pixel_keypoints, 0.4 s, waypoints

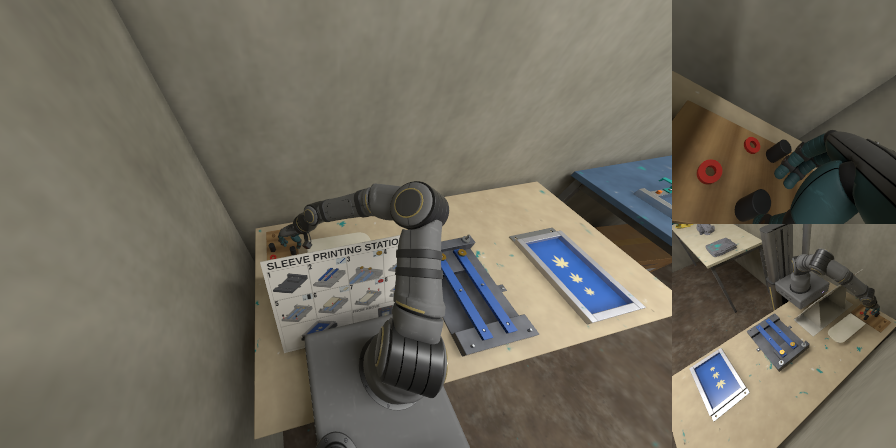R -161 76 813, 0 64 77, -96 -20 17, 36, tips 13 15 104, 18 63 105, 4 64 105. Base. Camera 737, 0 -64 -77

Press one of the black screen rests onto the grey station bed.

R451506532462538529451534527t500501500i500500500m500500500 B501501500
